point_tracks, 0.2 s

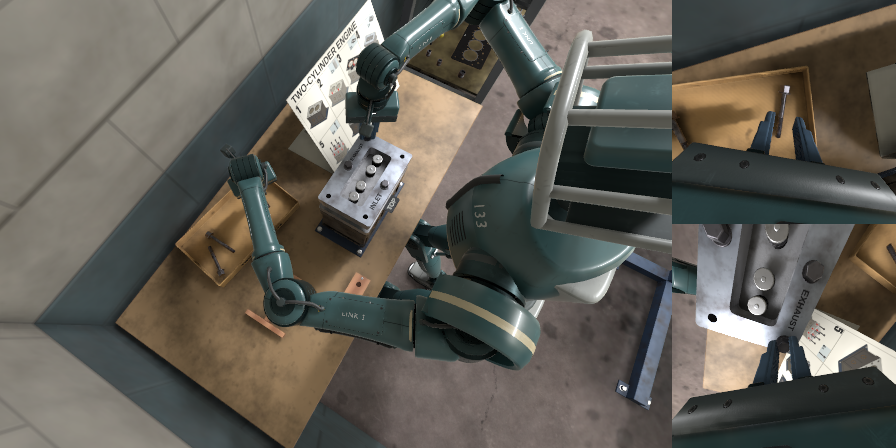R 77 -221 783, 1 32 95, -100 3 0, 16. L -222 -104 904, -13 6 99, 88 -46 15, 26. Base. Camera 898, -1 -32 -95
0: (371.4, 98.7, 0.670)
1: (373.9, 132.2, 0.783)
2: (359.2, 132.7, 0.783)
10: (250.7, 177.6, 0.785)
11: (263.6, 182.5, 0.907)
12: (248.6, 189.8, 0.901)
base: (0.000, 0.000, 0.000)

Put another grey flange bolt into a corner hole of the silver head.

0: (371.5, 98.8, 0.668)
1: (370.2, 134.2, 0.781)
2: (362.8, 131.0, 0.784)
10: (250.7, 177.7, 0.785)
11: (263.6, 182.5, 0.907)
12: (248.6, 189.9, 0.900)
